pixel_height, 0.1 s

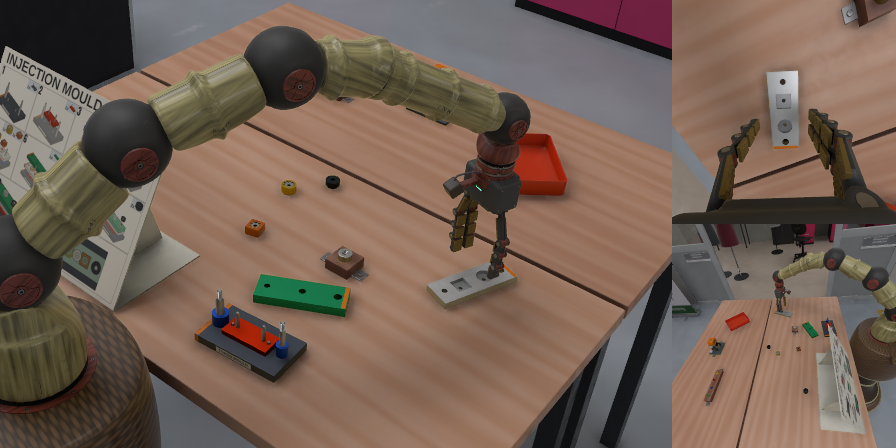R 306 1026 1276, -1 100 -1, -50 0 86, 79. Base. Camera 1100, 3 61 80, 100 -5 0

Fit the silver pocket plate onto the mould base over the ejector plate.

R475264051500499500500 B500500500
